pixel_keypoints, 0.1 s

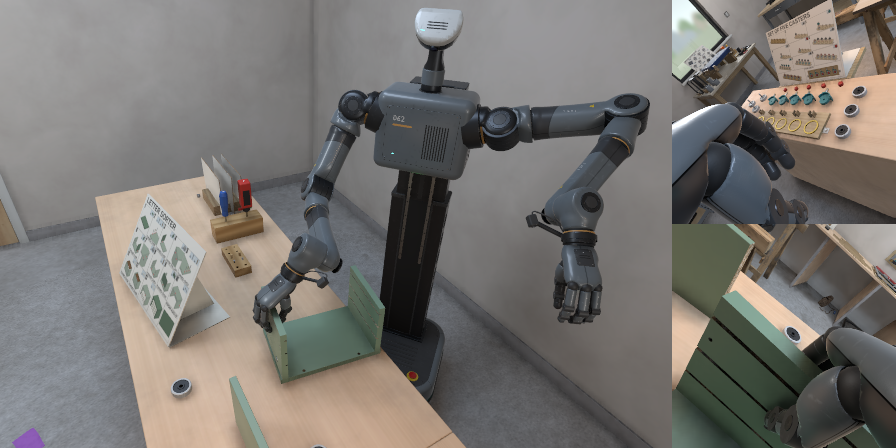R -162 263 1100, -5 86 51, -86 22 -46, 9, tips 20 36 123, 25 62 124, 6 60 123, -13 57 120. L 475 179 875, -5 90 42, 12 -42 90, 31, tips 17 -23 124, 26 -71 124, 6 -70 124, -15 -70 121. Base. Camera 933, 3 -85 -53

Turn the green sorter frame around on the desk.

R436598507441647506434651510t503541476i497471486m500489495r501492497 L740553499719616499728638499 B500500500
